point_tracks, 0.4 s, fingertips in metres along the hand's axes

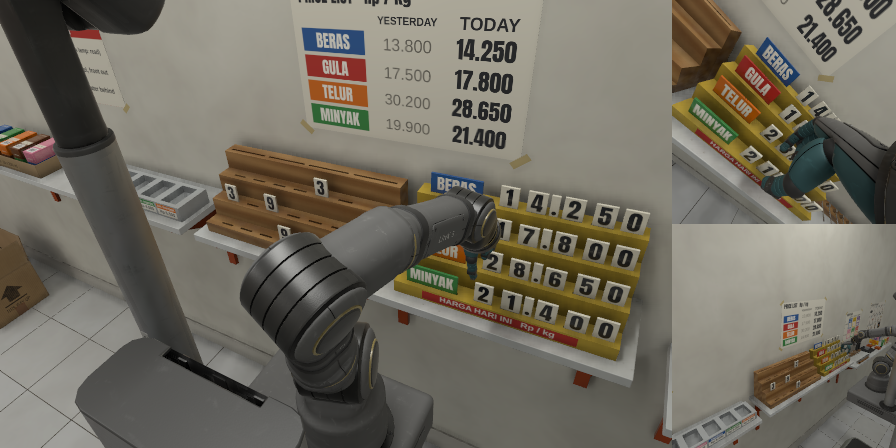R 247 69 832, 13 78 62, 56 -57 60, 26, tips 12 13 104, 13 66 106, 5 37 62. Base. Camera 1585, -9 -81 -57
0: (482.0, 207.4, 0.758)
1: (473.1, 271.3, 0.818)
2: (483.2, 254.6, 0.846)
3 thumb: (0.012, 0.013, 0.104)
4 index: (0.013, 0.066, 0.106)
5 middle: (0.005, 0.037, 0.062)
base: (0.000, 0.000, 0.000)

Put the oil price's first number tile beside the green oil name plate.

0: (480.2, 201.9, 0.737)
1: (470.8, 268.1, 0.797)
2: (481.2, 251.4, 0.825)
3 thumb: (0.012, 0.012, 0.104)
4 index: (0.013, 0.067, 0.106)
